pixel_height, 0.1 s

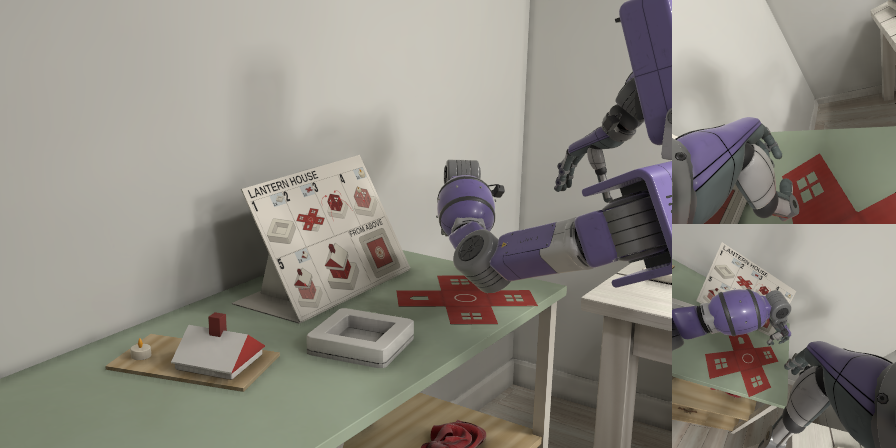R 490 452 1786, 0 100 0, -60 0 80, 96, tips 15 -12 123, 21 106 124, 4 106 125, -13 107 122. L 277 642 2014, 0 100 0, 2 0 -100, 19, tips 16 -23 106, 17 -71 108, 6 -44 75, -10 -41 66. Base. Camera 725, 0 28 96, 100 1 0

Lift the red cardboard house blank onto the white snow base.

R582190273500500500500 L462255055501504500501t500500500i499500500m500500500r500500500 B500500500
